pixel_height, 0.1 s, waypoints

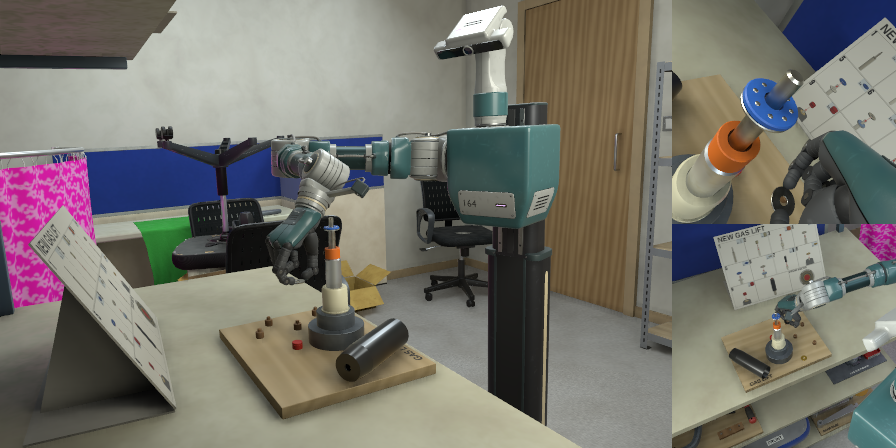R -82 270 914, 0 100 -2, -66 -1 -75, 11, tips 17 29 107, 18 64 108, 6 45 65, -10 42 57, -21 41 52. Camera 384, -1 17 98, 100 5 0

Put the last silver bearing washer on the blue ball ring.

R299265149501498500489t500502498i501495498m500500500r500501500l500500500
